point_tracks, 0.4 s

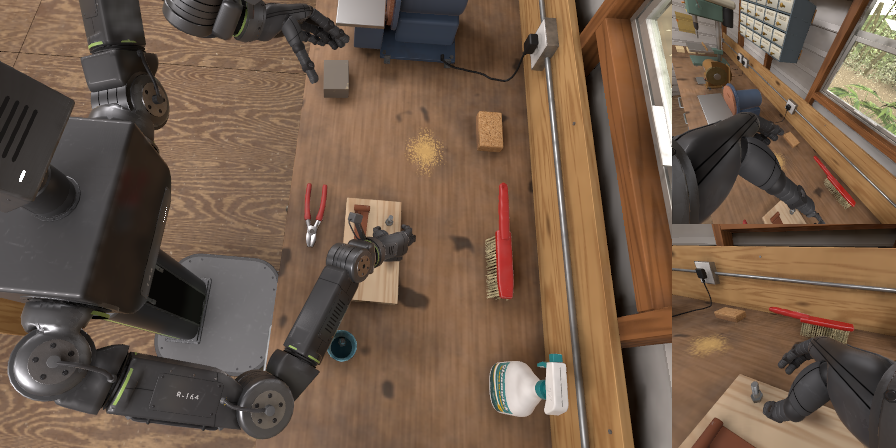R 128 14 986, 3 -31 95, 100 6 -1, 46, tips 12 10 104, 20 68 105, 5 69 105, -9 34 56, -18 33 50. L -12 -255 652, 68 63 39, -44 77 -47, 81, tips 13 10 103, 18 -89 104, 3 -89 105, -11 -90 102, -24 -88 86. Camera 1020, 0 -34 -94
0: (395.9, 247.7, 0.872)
1: (376.1, 228.1, 0.986)
2: (404.7, 229.8, 0.985)
3: (0.012, 0.010, 0.104)
4: (0.020, 0.068, 0.105)
5: (0.005, 0.069, 0.105)
6: (-0.009, 0.034, 0.056)
7: (-0.018, 0.033, 0.050)
10: (269.1, -10.0, 0.606)
11: (311.4, 75.8, 0.629)
12: (341.4, 37.3, 0.675)
13: (0.013, 0.010, 0.103)
14: (0.018, -0.089, 0.104)
15: (0.003, -0.089, 0.105)
16: (-0.011, -0.090, 0.102)
17: (-0.024, -0.088, 0.086)

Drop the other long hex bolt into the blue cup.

0: (395.4, 240.0, 0.900)
1: (378.7, 222.0, 1.014)
2: (402.2, 223.3, 1.013)
3: (0.013, 0.015, 0.104)
4: (0.020, 0.063, 0.105)
5: (0.005, 0.064, 0.105)
7: (-0.018, 0.033, 0.049)
10: (269.0, -10.0, 0.606)
11: (311.4, 75.8, 0.629)
12: (341.3, 37.2, 0.675)
